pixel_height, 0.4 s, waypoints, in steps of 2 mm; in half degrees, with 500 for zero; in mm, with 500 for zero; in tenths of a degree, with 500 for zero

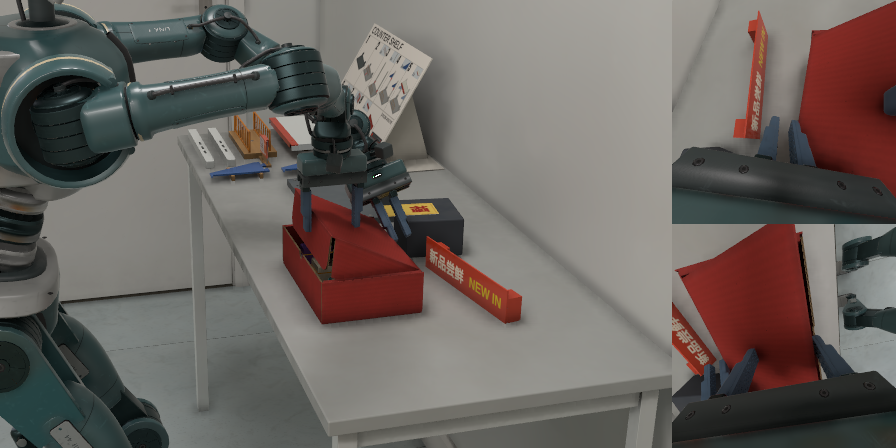R -1 686 1796, 0 100 0, -96 0 -27, 75. L 121 732 1866, 40 78 -48, -91 31 -26, 15. Base. Camera 1594, 0 36 93, 100 -1 0

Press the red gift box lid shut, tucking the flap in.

R326232444506500478499 L396234429500501501501
